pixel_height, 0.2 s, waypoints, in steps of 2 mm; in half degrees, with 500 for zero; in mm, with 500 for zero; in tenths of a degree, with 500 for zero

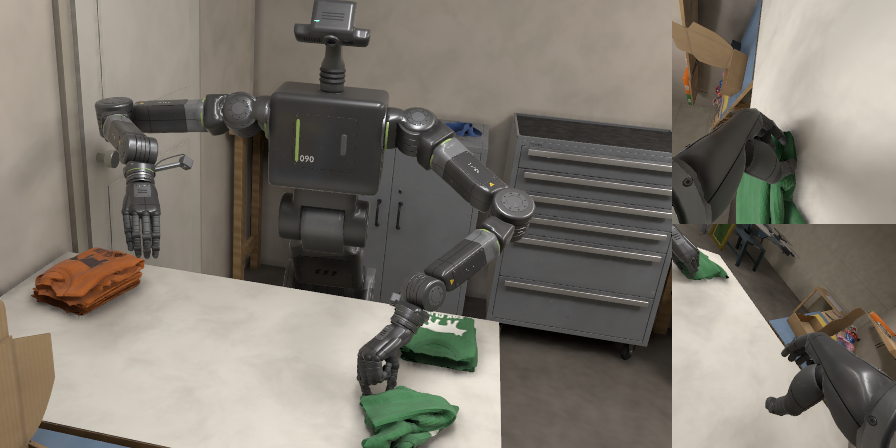R -355 607 1321, 5 98 -17, 29 -17 -94, 69, tips 15 5 124, 21 89 125, 4 89 125, -13 90 122, -27 91 108. L 143 813 1139, 12 93 -35, 94 0 33, 13, tips 15 -27 124, 15 -67 126, 6 -43 74, -10 -40 66, -21 -39 59. Base. Camera 1590, 3 37 93, 100 -7 0

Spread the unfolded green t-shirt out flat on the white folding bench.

R150246492500500500499t500500500i500500500m500501500r500500500l500500500 L378392387500500500499t500500500i500500500m500500500r500500501l500500500
